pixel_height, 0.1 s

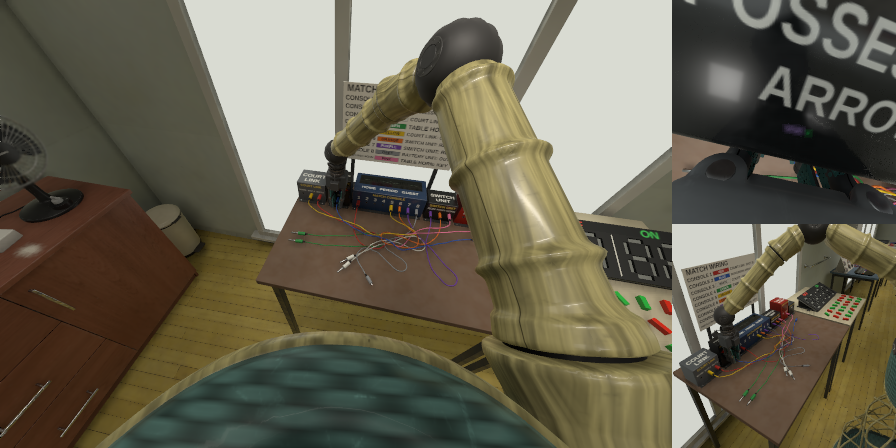R 5 644 716, 1 100 -1, 98 -1 -22, 23. Base. Camera 697, 0 74 67, 100 0 0

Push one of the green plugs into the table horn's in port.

R336200053 B500500500
